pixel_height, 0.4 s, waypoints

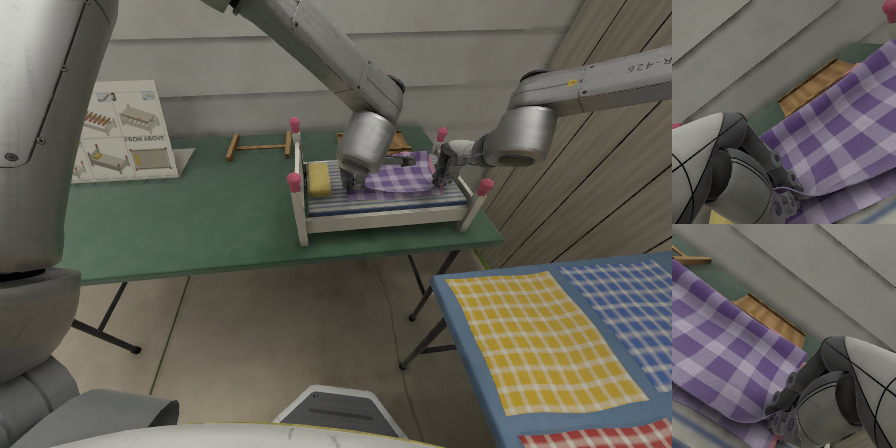R 271 388 498, -3 99 14, -11 -14 98, 0, tips 18 46 133, 26 55 136, 7 46 133, -12 51 132. L 49 386 482, 0 99 14, 11 14 -98, 0, tips 17 -42 132, 26 -51 135, 5 -49 134, -11 -51 131. Base. Head 6 48. Camera 519, 0 75 67, 100 0 0

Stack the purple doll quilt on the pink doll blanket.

R439180131t504530483i493476489m499495497r500501500 L355183132t503472486i493518491m500507496r500500500 B500500500
